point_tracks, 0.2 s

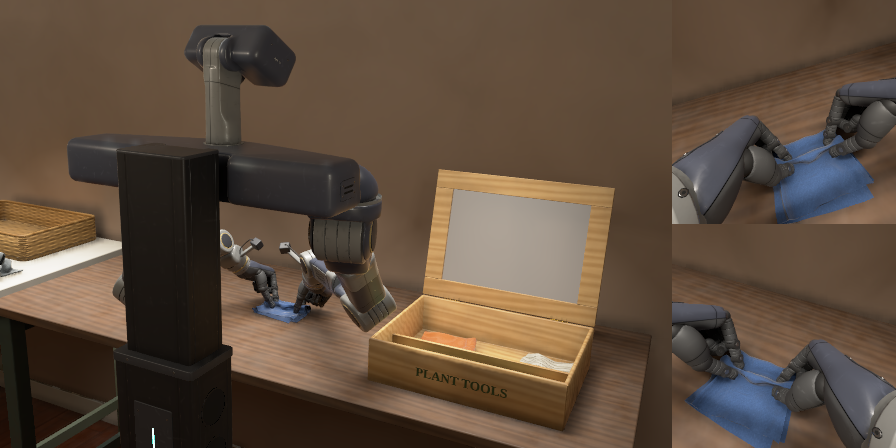R -98 228 1901, -43 80 41, 45 -19 87, 0, tips 16 34 125, 16 53 126, 7 44 63, -10 41 57, -22 42 51. L -170 215 1936, 39 92 3, -45 22 -86, 0, tips 13 -34 125, 17 -49 125, 7 -43 64, -10 -41 57, -22 -41 52. Base. Camera 1538, 2 -97 -25
0: (317.7, 272.5, 1.852)
1: (297.2, 307.7, 1.892)
2: (300.8, 305.6, 1.909)
3: (0.016, 0.034, 0.125)
4: (0.016, 0.053, 0.126)
5: (0.007, 0.044, 0.063)
6: (-0.010, 0.041, 0.057)
7: (-0.022, 0.042, 0.051)
10: (257.0, 260.8, 1.932)
11: (271.9, 301.6, 1.928)
12: (275.7, 299.4, 1.945)
13: (0.013, -0.034, 0.125)
14: (0.017, -0.049, 0.125)
15: (0.007, -0.043, 0.064)
16: (-0.010, -0.041, 0.057)
17: (-0.022, -0.041, 0.052)
base: (0.000, 0.000, 0.000)

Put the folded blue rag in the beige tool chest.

0: (317.8, 273.5, 1.853)
1: (297.4, 308.8, 1.893)
2: (301.1, 306.6, 1.910)
3: (0.017, 0.056, 0.117)
4: (0.020, 0.032, 0.117)
5: (0.007, 0.045, 0.063)
6: (-0.010, 0.043, 0.056)
7: (-0.021, 0.041, 0.051)
10: (256.8, 262.3, 1.933)
11: (271.4, 303.3, 1.928)
12: (275.4, 301.0, 1.946)
13: (0.017, -0.058, 0.118)
14: (0.020, -0.031, 0.117)
15: (0.007, -0.044, 0.064)
16: (-0.010, -0.043, 0.055)
17: (-0.021, -0.041, 0.051)
